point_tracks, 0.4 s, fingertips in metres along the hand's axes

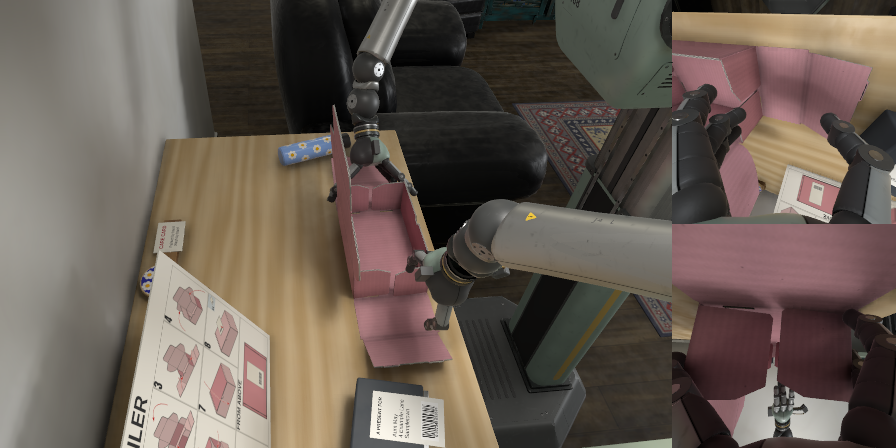R 90 -55 1192, 11 99 -4, 96 -10 27, 126, tips 0 -103 125, 23 65 146, 0 102 129, -23 72 145. L 160 127 891, -16 42 89, 5 91 -42, 78, tips 0 48 145, 23 -74 147, 0 -48 147, -23 -55 147. Base. Camera 852, 3 -70 -72
0: (367.6, 149.1, 1.197)
1: (343.8, 202.2, 1.172)
2: (402.2, 197.0, 1.211)
3 thumb: (0.000, -0.103, 0.125)
4 index: (0.023, 0.065, 0.146)
5 middle: (0.000, 0.102, 0.129)
6 ring: (-0.023, 0.072, 0.145)
10: (450.8, 272.5, 0.784)
11: (429.7, 323.2, 0.871)
12: (422.9, 269.1, 0.912)
13 thumb: (0.000, 0.048, 0.145)
14 index: (0.023, -0.074, 0.147)
15 middle: (0.000, -0.048, 0.147)
16 ring: (-0.023, -0.055, 0.147)
base: (0.000, 0.000, 0.000)

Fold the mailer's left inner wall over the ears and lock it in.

0: (367.2, 151.5, 1.201)
1: (342.4, 203.8, 1.175)
2: (400.1, 200.1, 1.218)
3 thumb: (0.000, -0.101, 0.127)
4 index: (0.023, 0.059, 0.148)
6 ring: (-0.023, 0.059, 0.149)
10: (463.7, 323.4, 0.753)
11: (432.0, 354.5, 0.857)
12: (430.4, 295.0, 0.878)
13 thumb: (0.000, 0.049, 0.145)
14 index: (0.023, -0.069, 0.147)
15 middle: (0.000, -0.047, 0.146)
16 ring: (-0.023, -0.051, 0.147)
